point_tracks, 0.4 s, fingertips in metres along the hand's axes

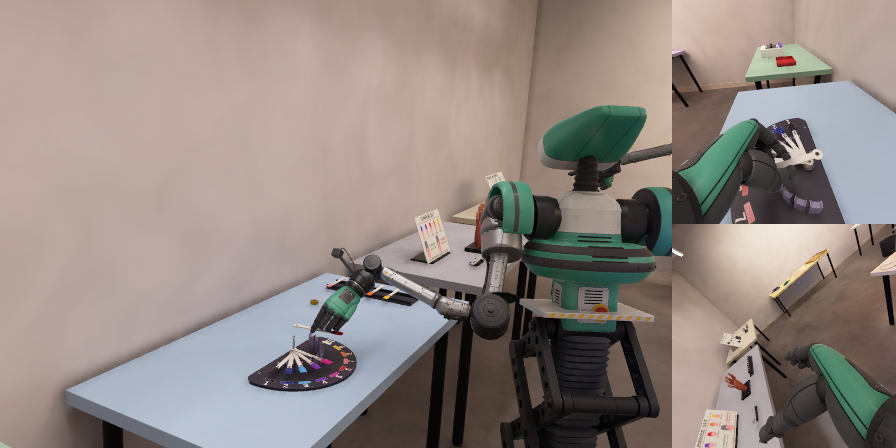R 851 -165 1979, -41 15 90, 91 8 40, 96, tips 15 -12 123, 21 106 124, 4 106 125, -13 107 122, -28 104 102. L -53 274 1532, -56 77 30, 32 -13 94, 1, tips 16 -35 125, 16 -57 126, 7 -44 69, -10 -41 61, -22 -39 56. Base. Camera 677, 4 -98 -20
0: (613.5, 166.4, 1.871)
1: (571.3, 172.6, 1.956)
2: (596.5, 176.5, 2.002)
3 thumb: (0.015, -0.012, 0.123)
4 index: (0.021, 0.106, 0.124)
5 middle: (0.004, 0.106, 0.125)
6 ring: (-0.013, 0.107, 0.122)
7 little: (-0.028, 0.104, 0.102)
10: (340.6, 293.2, 1.496)
11: (316.3, 325.4, 1.542)
12: (313.6, 327.7, 1.522)
13 thumb: (0.016, -0.035, 0.125)
14 index: (0.016, -0.057, 0.126)
15 middle: (0.007, -0.044, 0.069)
16 ring: (-0.010, -0.041, 0.061)
17 little: (-0.022, -0.039, 0.056)
base: (0.000, 0.000, 0.000)

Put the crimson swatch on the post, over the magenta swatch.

0: (613.5, 166.5, 1.871)
1: (571.2, 172.8, 1.956)
2: (596.4, 176.6, 2.003)
10: (338.4, 298.1, 1.481)
11: (313.7, 330.6, 1.526)
12: (311.1, 332.9, 1.507)
13 thumb: (0.017, -0.039, 0.123)
14 index: (0.017, -0.052, 0.125)
15 middle: (0.007, -0.044, 0.070)
16 ring: (-0.011, -0.041, 0.061)
17 little: (-0.021, -0.039, 0.057)
